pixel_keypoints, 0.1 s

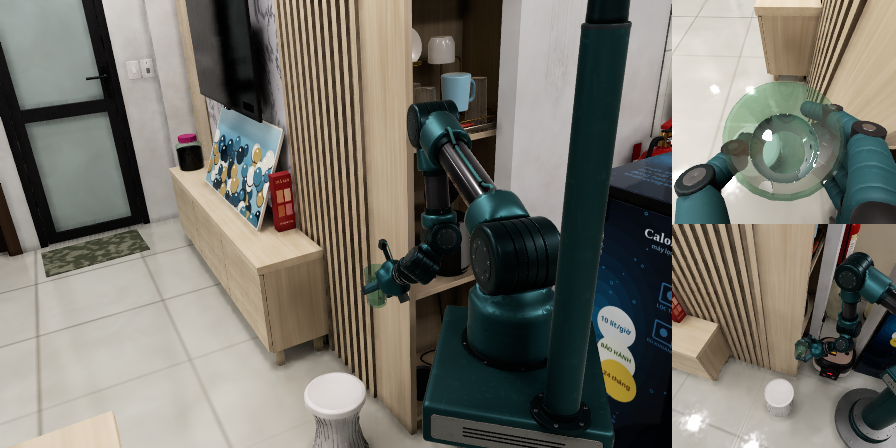R 115 178 1568, -37 31 87, 85 -26 46, 53, tips 0 -38 144, 35 23 146, 12 33 147, -12 35 147, -35 31 147. Camera 1435, -7 -92 -39

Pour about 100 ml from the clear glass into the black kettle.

R574557488546576494563568488t500525494i500495499m500488498r500489498l500489498
